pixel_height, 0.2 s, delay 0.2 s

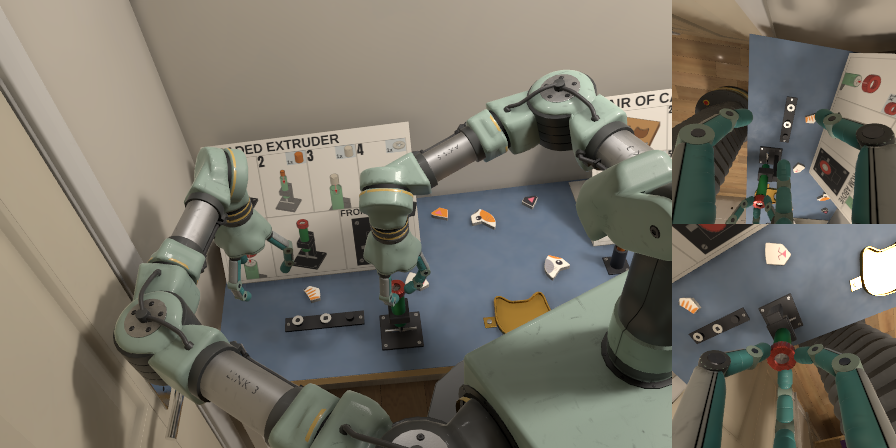R -22 922 697, -1 100 0, 60 0 -80, 25, tips 0 -25 146, 16 12 144, -14 10 145. L -261 870 719, 0 100 0, -64 0 77, 79, tips 0 48 147, 41 -24 147, -41 -24 147. Base. Camera 1079, -10 73 68, 99 14 0

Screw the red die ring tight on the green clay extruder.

R397285158501621499485t500526487i478481484m528481478 L257271209500500500499t500500500i500500500m500500500
